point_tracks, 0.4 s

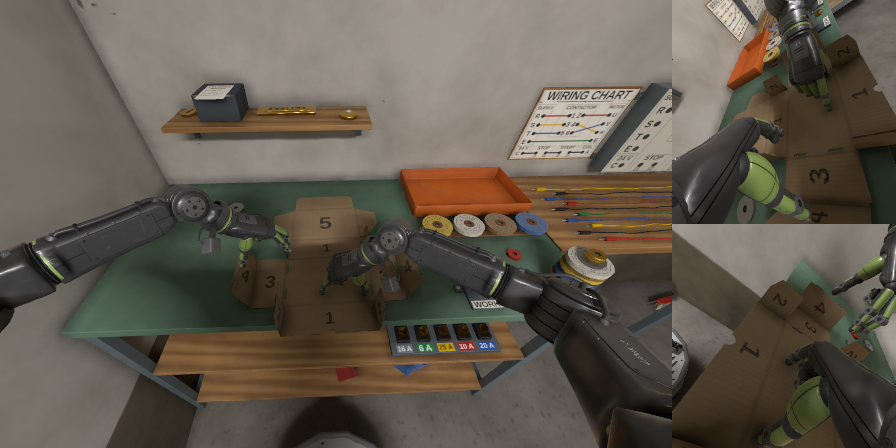R 17 173 659, -1 72 69, -100 -2 1, 65, tips 17 -9 123, 16 99 125, 6 44 75, -10 40 66, -21 39 60. L -175 78 634, -1 72 70, -89 32 -33, 96, tips 16 9 124, 22 -105 124, 6 -101 126, -10 -41 66, -22 -39 60. Base. Camera 595, 0 -72 -69
0: (343.0, 261.6, 0.576)
1: (358.2, 290.8, 0.658)
2: (324.9, 289.9, 0.659)
3: (0.017, -0.009, 0.123)
4: (0.016, 0.099, 0.125)
5: (0.006, 0.044, 0.075)
6: (-0.010, 0.040, 0.066)
7: (-0.021, 0.039, 0.060)
10: (253.7, 219.4, 0.550)
11: (240.4, 263.3, 0.615)
12: (286.5, 246.5, 0.653)
13: (0.016, 0.009, 0.124)
14: (0.022, -0.105, 0.124)
15: (0.006, -0.101, 0.126)
16: (-0.010, -0.041, 0.066)
17: (-0.022, -0.039, 0.060)
base: (0.000, 0.000, 0.000)

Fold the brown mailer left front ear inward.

0: (342.1, 267.3, 0.585)
1: (356.0, 295.5, 0.666)
2: (328.9, 295.5, 0.668)
3: (0.018, -0.007, 0.123)
4: (0.018, 0.092, 0.127)
6: (-0.010, 0.041, 0.066)
7: (-0.021, 0.040, 0.059)
10: (253.8, 220.2, 0.547)
11: (243.2, 264.5, 0.610)
12: (284.0, 250.9, 0.643)
13: (0.015, -0.005, 0.124)
14: (0.024, -0.092, 0.125)
15: (0.006, -0.093, 0.125)
